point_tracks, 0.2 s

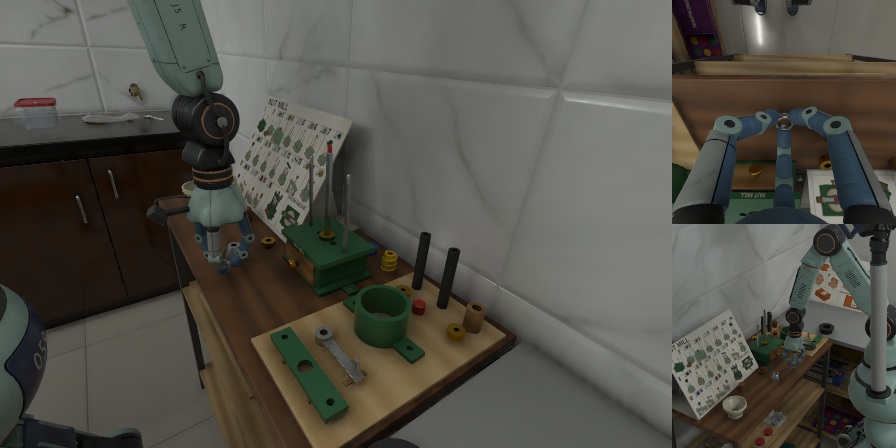R -199 68 612, -4 89 45, -7 -45 89, 16, tips 0 -15 146, 13 8 146, -14 8 146. Base. Camera 394, 4 -89 -45
0: (215.6, 199.2, 0.558)
1: (221.3, 266.8, 0.597)
2: (225.7, 255.8, 0.628)
3: (0.000, -0.015, 0.146)
4: (0.013, 0.008, 0.146)
5: (-0.014, 0.008, 0.146)
base: (0.000, 0.000, 0.000)

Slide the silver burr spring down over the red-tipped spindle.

0: (230.3, 170.8, 0.546)
1: (235.9, 239.5, 0.591)
2: (238.1, 233.7, 0.610)
3: (0.000, -0.006, 0.142)
4: (0.001, 0.000, 0.139)
5: (-0.002, 0.002, 0.140)
